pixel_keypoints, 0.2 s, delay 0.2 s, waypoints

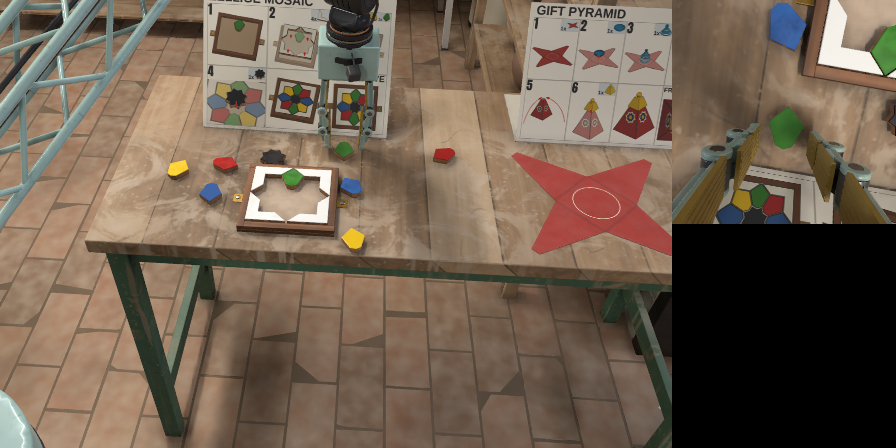R 19 -193 1431, -3 71 70, -100 -3 0, 60. Base. Camera 909, 3 -71 -70

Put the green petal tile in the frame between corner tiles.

R510302503526372503490370504 B500500500
